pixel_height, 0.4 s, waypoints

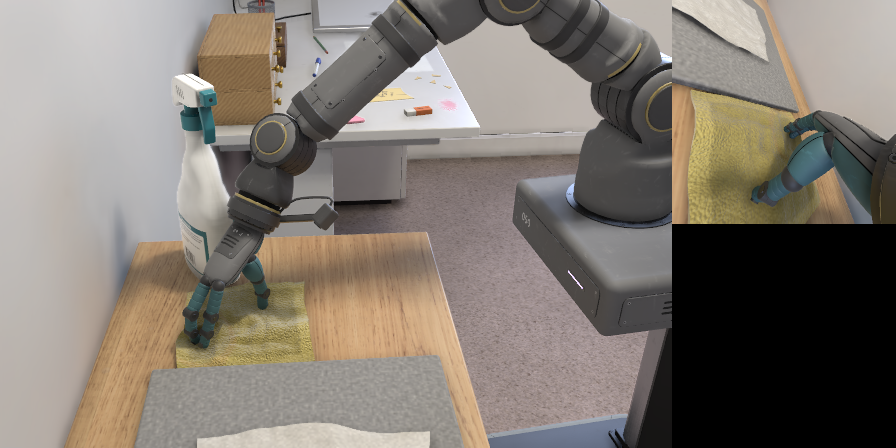R -132 537 702, -2 100 -1, -67 -2 -74, 81, tips 13 -7 103, 18 89 104, 3 90 105. Camera 549, -1 50 86, 100 2 0

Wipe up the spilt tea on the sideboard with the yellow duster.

R244321006500500499500t502502501i500499500m500496501
